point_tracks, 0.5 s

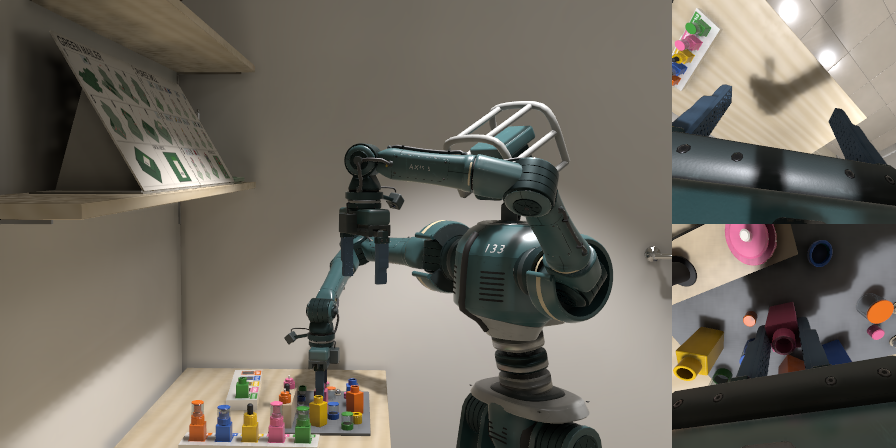R -37 425 1979, 0 100 8, 14 -8 99, 31. L 51 92 1445, 0 100 7, 48 7 -88, 110. Base. Camera 1485, 0 -100 -7
0: (320.3, 344.2, 1.969)
1: (318.6, 393.8, 1.954)
2: (321.8, 387.9, 2.004)
10: (363.0, 207.7, 1.436)
11: (381.3, 276.9, 1.388)
12: (345.5, 268.4, 1.502)
base: (0.000, 0.000, 0.000)

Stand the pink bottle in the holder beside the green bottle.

0: (317.7, 323.6, 1.968)
1: (316.2, 372.8, 1.956)
2: (319.0, 367.9, 2.001)
10: (363.0, 207.7, 1.436)
11: (381.3, 277.0, 1.388)
12: (345.5, 268.4, 1.502)
